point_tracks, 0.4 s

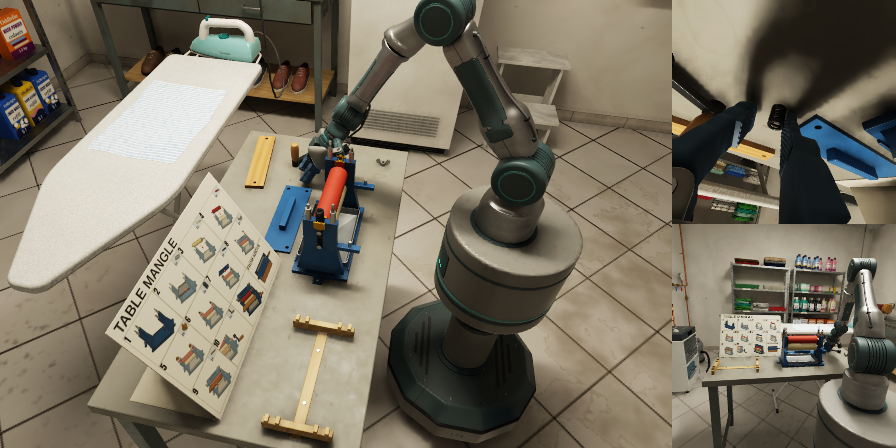R -91 -140 1407, -51 65 55, 14 70 -70, 35. Base. Camera 919, 2 -71 -71
0: (324.8, 147.3, 1.341)
1: (304.0, 171.2, 1.426)
2: (305.8, 182.7, 1.388)
base: (0.000, 0.000, 0.000)

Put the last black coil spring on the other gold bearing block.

0: (325.0, 147.2, 1.341)
1: (304.5, 174.6, 1.414)
2: (305.1, 178.8, 1.400)
